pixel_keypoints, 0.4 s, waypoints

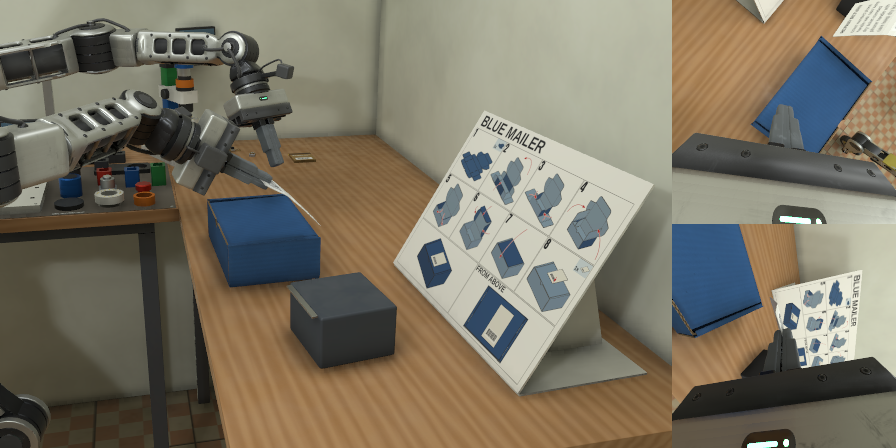R -112 -68 1150, 80 38 46, 49 -86 -14, 0. L -108 -116 1363, 33 94 -4, -72 22 -65, 0. Base. Camera 527, 2 -94 -35

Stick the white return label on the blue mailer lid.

R346368597407423591413407591 L418308500434403499444400501 B500500500
